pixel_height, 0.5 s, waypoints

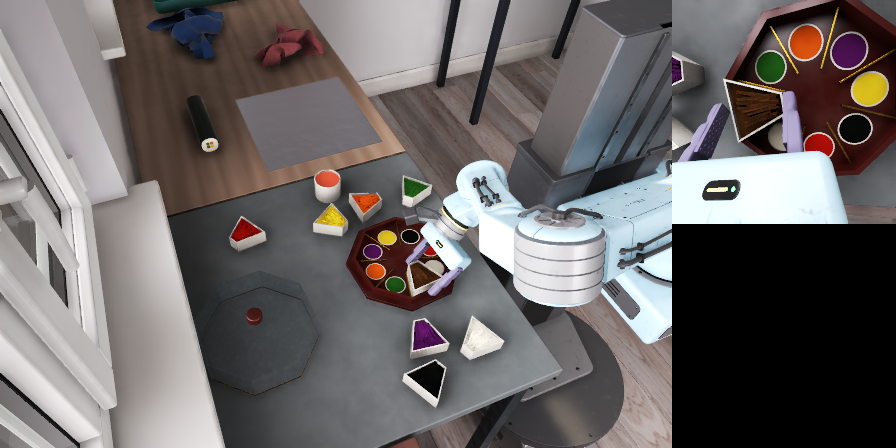R 157 824 605, -58 76 -28, -46 -1 89, 67. Base. Camera 865, 0 76 65, 100 -1 0

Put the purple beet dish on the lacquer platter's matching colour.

R414253065500500500500 B500500500
